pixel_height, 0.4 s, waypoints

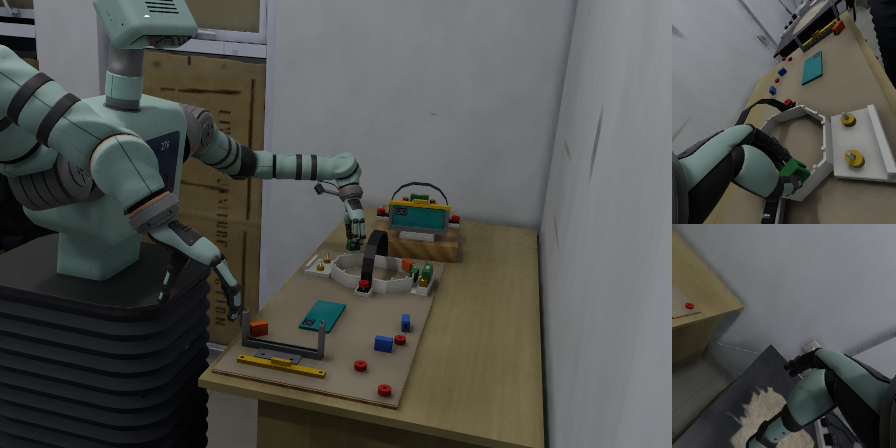R -154 379 815, 0 100 0, 97 0 -26, 81, tips 13 -10 103, 18 89 104, 3 90 105. L 83 604 1749, 0 100 0, -44 0 90, 12, tips 13 -26 104, 18 -51 105, 3 -50 106. Base. Camera 685, 2 30 95, 100 -6 0

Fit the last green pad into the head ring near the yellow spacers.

R197303306 L351241080499503498488t501486496i500509497m501506498 B500500500
